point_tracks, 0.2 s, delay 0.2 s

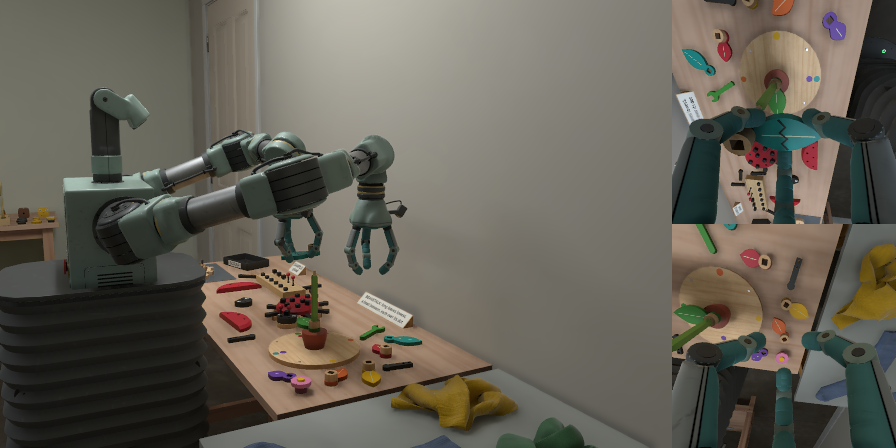R 73 92 1291, -1 99 17, 12 17 -98, 43, tips 0 -30 147, 26 15 147, -25 15 146. L -90 69 1391, 10 97 22, -56 24 -79, 45, tips 0 30 146, 26 -15 146, -29 -16 147. Base. Camera 549, 1 -99 -17
0: (369.7, 210.9, 1.271)
1: (366.0, 262.0, 1.322)
2: (371.1, 268.9, 1.261)
3: (0.000, -0.030, 0.147)
4: (0.026, 0.015, 0.147)
5: (-0.025, 0.015, 0.146)
10: (290.5, 202.4, 1.365)
11: (287.9, 256.3, 1.365)
12: (305.1, 248.6, 1.417)
13: (0.000, 0.030, 0.146)
14: (0.026, -0.015, 0.146)
15: (-0.029, -0.016, 0.147)
base: (0.000, 0.000, 0.000)

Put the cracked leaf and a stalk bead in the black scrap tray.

0: (368.3, 209.7, 1.277)
1: (364.8, 260.7, 1.327)
2: (369.8, 267.4, 1.266)
3: (0.000, -0.029, 0.147)
5: (-0.025, 0.014, 0.146)
10: (289.6, 201.6, 1.371)
11: (289.1, 254.4, 1.376)
12: (302.4, 248.5, 1.417)
13: (0.000, 0.024, 0.144)
14: (0.018, -0.012, 0.143)
15: (-0.017, -0.009, 0.142)
base: (0.000, 0.069, 0.006)
